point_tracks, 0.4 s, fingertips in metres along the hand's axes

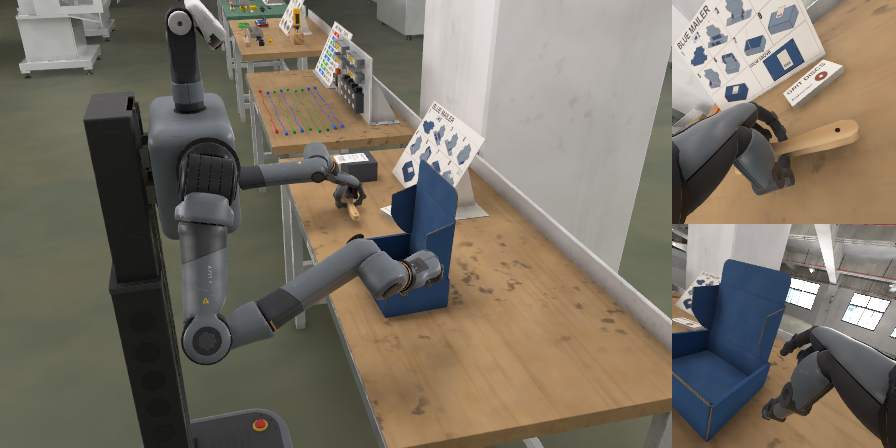R 191 125 1394, 15 48 86, 79 -58 19, 52, tips 17 -1 124, 28 93 125, 6 44 75, -13 40 67. L 45 -56 2000, 4 88 47, -87 27 -42, 7, tips 16 -28 108, 25 -60 110, 6 -44 65, -13 -41 58. Base. Camera 907, -1 -89 -46
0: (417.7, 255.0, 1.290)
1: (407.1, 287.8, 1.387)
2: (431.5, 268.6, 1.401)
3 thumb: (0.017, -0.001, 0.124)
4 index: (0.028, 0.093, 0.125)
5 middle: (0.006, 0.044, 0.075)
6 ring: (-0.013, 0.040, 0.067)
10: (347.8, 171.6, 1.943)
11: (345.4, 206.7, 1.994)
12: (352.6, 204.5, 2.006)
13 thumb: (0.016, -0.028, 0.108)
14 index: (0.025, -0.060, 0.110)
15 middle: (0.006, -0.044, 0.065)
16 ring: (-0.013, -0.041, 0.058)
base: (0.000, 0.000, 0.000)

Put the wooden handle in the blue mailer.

0: (417.6, 255.1, 1.290)
1: (406.9, 288.0, 1.387)
2: (431.5, 268.6, 1.400)
4 index: (0.028, 0.094, 0.125)
5 middle: (0.006, 0.044, 0.074)
10: (347.5, 147.0, 1.904)
11: (346.1, 183.2, 1.957)
12: (351.4, 181.7, 1.965)
13 thumb: (0.018, -0.032, 0.105)
14 index: (0.024, -0.053, 0.106)
15 middle: (0.006, -0.045, 0.064)
16 ring: (-0.013, -0.042, 0.057)
